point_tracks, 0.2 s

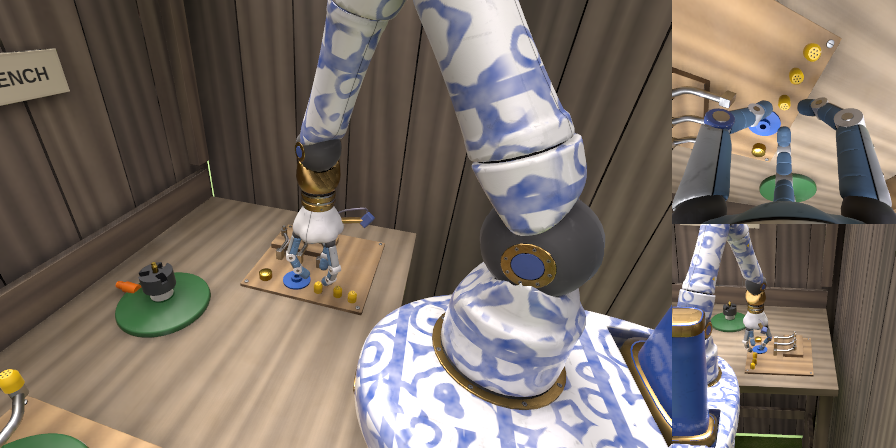R -35 93 704, -3 85 52, -41 46 -78, 33, tips 0 -24 147, 23 13 146, -21 12 147. Base. Camera 506, 3 -85 -52
0: (317.3, 217.6, 0.642)
1: (323.2, 262.6, 0.725)
2: (310.9, 278.0, 0.684)
3: (0.000, -0.024, 0.147)
4: (0.023, 0.013, 0.146)
5: (-0.021, 0.012, 0.147)
base: (0.000, 0.000, 0.000)

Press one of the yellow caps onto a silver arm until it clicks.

0: (317.3, 225.3, 0.651)
1: (322.1, 270.2, 0.730)
2: (312.0, 283.1, 0.696)
3: (0.000, -0.019, 0.147)
4: (0.019, 0.011, 0.147)
5: (-0.016, 0.009, 0.147)
